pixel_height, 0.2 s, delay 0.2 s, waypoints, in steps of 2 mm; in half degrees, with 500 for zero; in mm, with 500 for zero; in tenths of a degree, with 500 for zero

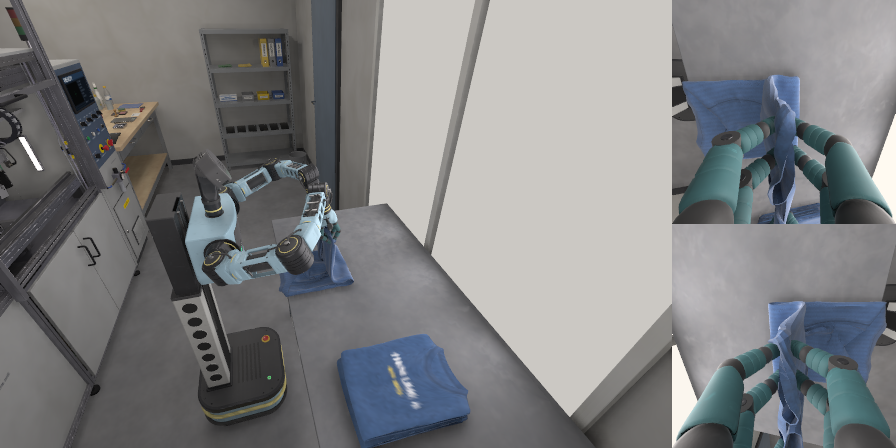R -17 746 1013, 20 98 5, -94 21 -26, 1, tips 18 -7 131, 19 11 131, -19 14 130, -19 -4 131. L -66 747 1170, 20 98 5, 94 -21 26, 1, tips 18 8 131, 19 -10 131, -19 -5 132, -19 11 131. Base. Camera 1810, 0 56 83, 100 -1 0

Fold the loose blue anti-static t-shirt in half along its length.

R331235534500500500499t500528481i500459470m500462474r500537468 L321215534500500500499t500472482i500540469m500541466r500460470 B499500500
